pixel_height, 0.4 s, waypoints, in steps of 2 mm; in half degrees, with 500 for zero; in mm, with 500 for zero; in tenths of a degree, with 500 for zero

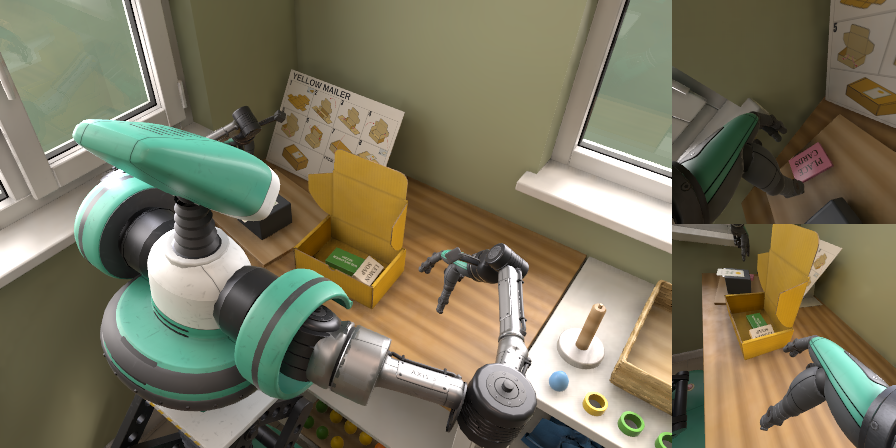R 208 948 830, -42 91 -7, -16 0 99, 96, tips 15 -12 123, 24 105 124, 7 106 125, -10 40 66, -22 39 60. L -271 957 1322, 0 100 1, 51 1 -86, 74, tips 15 0 125, 24 -93 125, 7 -86 126, -10 -40 66, -22 -39 60. Base. Camera 1886, -1 67 74, 100 1 0

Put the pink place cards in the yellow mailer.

R432286469500501501500t501501501i500500500m500500500r500500500l500500499 L243180424499499499509t500500500i500500500m498482497r500500499l500500500 B500501501
